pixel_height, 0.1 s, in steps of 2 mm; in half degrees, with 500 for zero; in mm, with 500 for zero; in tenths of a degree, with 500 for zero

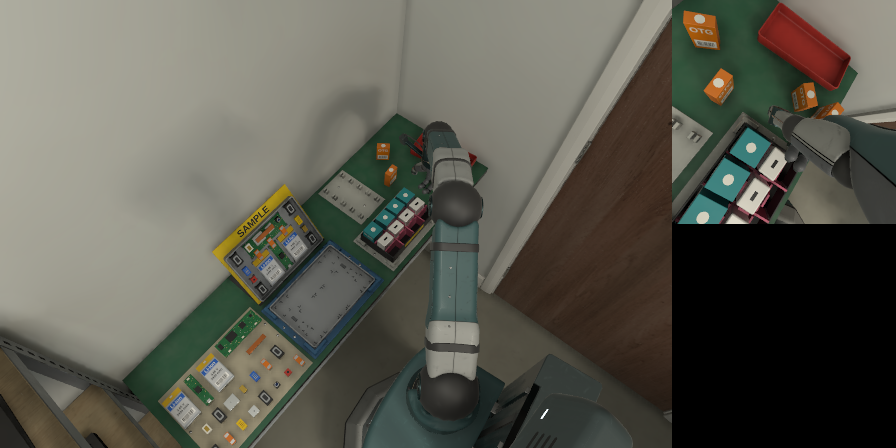R 174 1208 765, -45 78 -43, 60 63 51, 0, tips 69 87 84, 23 71 100, 5 74 106. Base. Camera 2134, -4 87 49, 100 5 0

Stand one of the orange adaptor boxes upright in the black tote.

R414193463500500500500t525469506i500500500m500500500
